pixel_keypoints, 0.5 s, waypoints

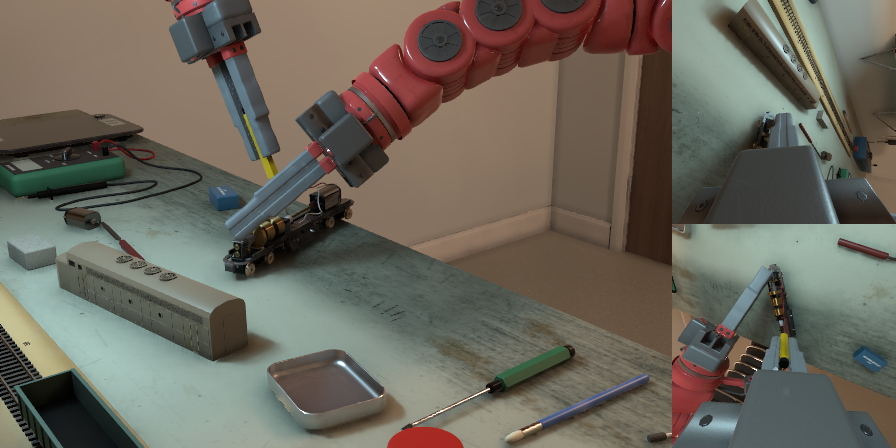R -72 -77 823, 35 92 14, -62 12 78, 10. L -84 0 752, -76 65 -7, -64 -76 -14, 0. Camera 1140, -3 -95 -32

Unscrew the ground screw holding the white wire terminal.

R379206500432378505419385495 L507374499398489500413515500
